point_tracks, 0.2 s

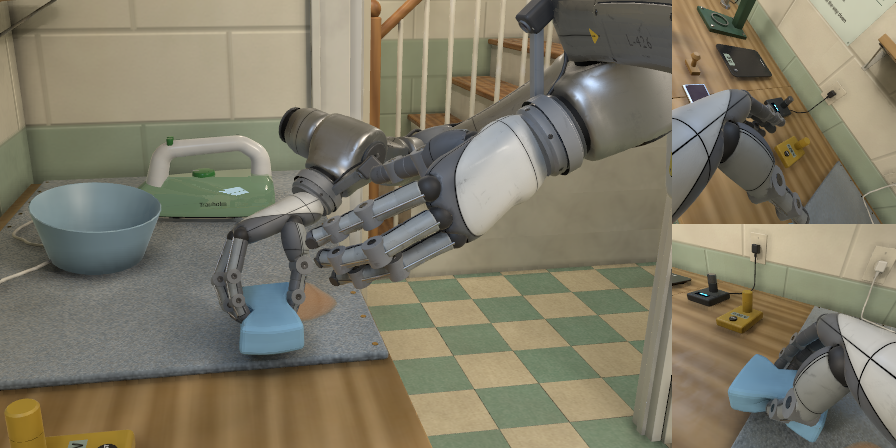R -83 98 820, -2 98 -18, -96 -7 -28, 38, tips 14 21 135, 25 75 136, 6 75 136, -11 78 132. L 16 -17 584, -81 20 55, 37 -55 75, 104, tips 9 10 133, 25 -112 135, 6 -113 135, -11 -113 131. Camera 409, 0 -95 -32
0: (266.1, 206.0, 0.842)
1: (287.2, 309.0, 0.828)
2: (237.5, 307.3, 0.812)
3: (0.014, 0.021, 0.135)
4: (0.025, 0.075, 0.136)
5: (0.006, 0.075, 0.136)
6: (-0.011, 0.078, 0.132)
10: (491.8, 167.0, 0.518)
11: (379.3, 165.0, 0.630)
12: (326.4, 245.5, 0.538)
13: (0.009, 0.010, 0.133)
14: (0.025, -0.112, 0.135)
15: (0.006, -0.113, 0.135)
16: (-0.011, -0.113, 0.131)

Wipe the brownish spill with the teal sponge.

0: (266.4, 206.2, 0.842)
1: (281.4, 308.9, 0.827)
2: (243.9, 307.7, 0.814)
3: (0.015, 0.029, 0.134)
4: (0.025, 0.071, 0.135)
5: (0.006, 0.071, 0.135)
6: (-0.011, 0.076, 0.131)
10: (491.8, 167.1, 0.518)
11: (379.3, 165.0, 0.630)
12: (326.4, 245.5, 0.538)
